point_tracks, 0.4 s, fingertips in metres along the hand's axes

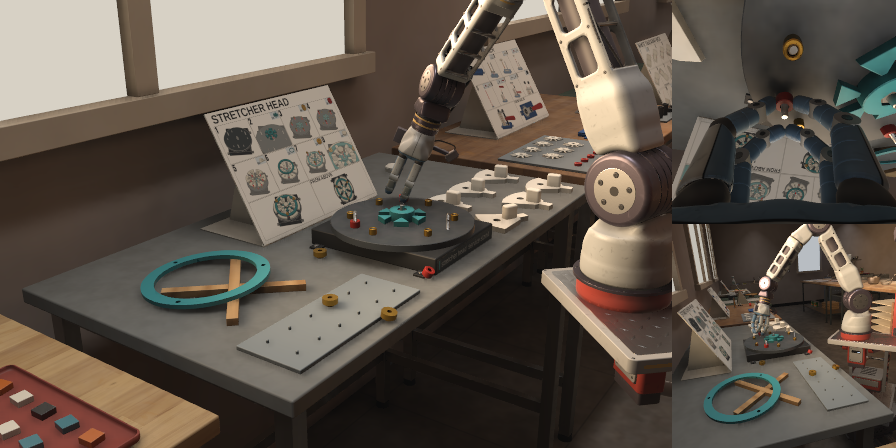R 137 -74 1689, -33 85 41, -23 34 -91, 16, tips 18 -15 147, 18 17 147, -18 8 144, -18 -6 144. Base. Camera 584, -2 -94 -34
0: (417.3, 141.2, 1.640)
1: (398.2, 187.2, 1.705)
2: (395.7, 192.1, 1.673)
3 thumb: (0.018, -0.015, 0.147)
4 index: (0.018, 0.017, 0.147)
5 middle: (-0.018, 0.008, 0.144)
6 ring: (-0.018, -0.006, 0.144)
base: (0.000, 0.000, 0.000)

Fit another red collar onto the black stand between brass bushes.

0: (417.3, 143.9, 1.642)
1: (398.3, 189.6, 1.708)
2: (395.6, 194.8, 1.674)
3 thumb: (0.018, -0.016, 0.147)
4 index: (0.018, 0.018, 0.146)
5 middle: (-0.018, 0.009, 0.144)
6 ring: (-0.018, -0.007, 0.144)
